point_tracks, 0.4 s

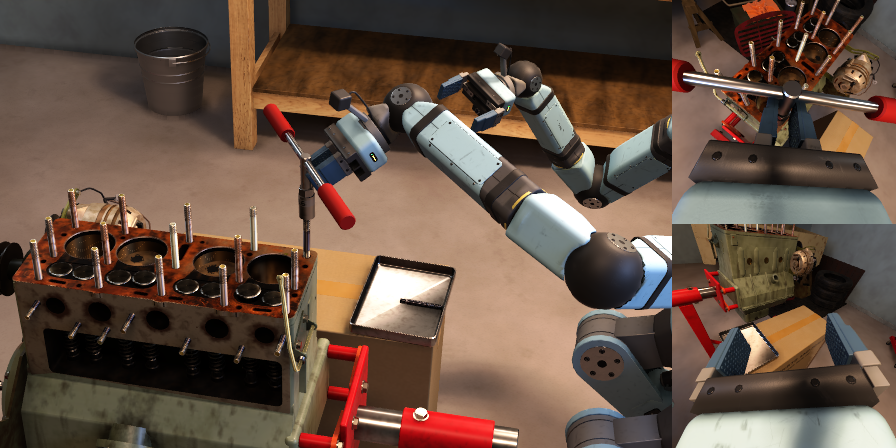R 250 -233 2236, -80 38 -47, -58 -70 42, 94. L -32 -74 1702, -81 58 2, -36 -52 77, 17. Camera 2032, 2 -83 -56
0: (503.7, 86.6, 2.292)
1: (478.2, 124.9, 2.212)
2: (442.3, 87.7, 2.260)
10: (378.4, 128.1, 1.699)
11: (310.0, 168.3, 1.716)
12: (318.3, 180.2, 1.687)

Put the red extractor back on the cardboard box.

0: (504.0, 86.5, 2.292)
1: (478.5, 124.8, 2.212)
2: (442.6, 87.6, 2.260)
10: (414.5, 103.5, 1.705)
11: (348.9, 147.7, 1.718)
12: (352.4, 152.2, 1.700)
